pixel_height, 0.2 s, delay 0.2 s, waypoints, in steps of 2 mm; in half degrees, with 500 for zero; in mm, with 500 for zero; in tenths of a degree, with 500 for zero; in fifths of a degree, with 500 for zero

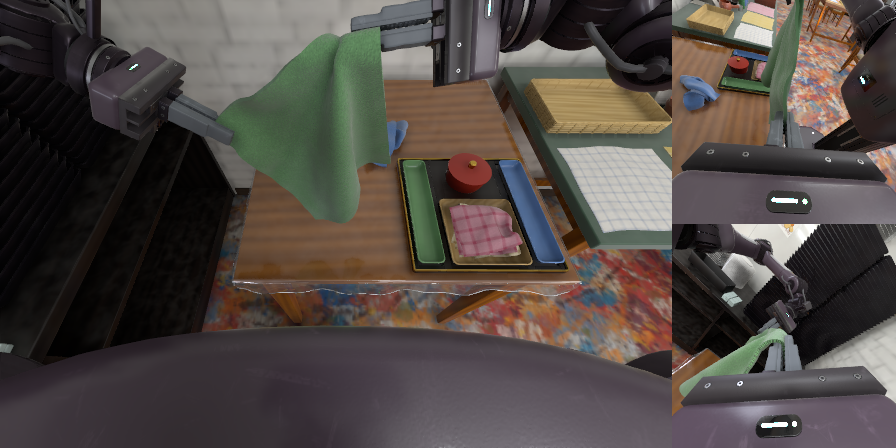R 27 132 290, -99 12 -6, -14 -79 60, 3. L -146 243 280, 86 49 -15, -8 -17 -98, 3. Base. Head 0 60. Camera 1250, 0 87 50, 100 0 0

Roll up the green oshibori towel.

R341101529486499495501 L194158494498499524501 B500501500 E503499
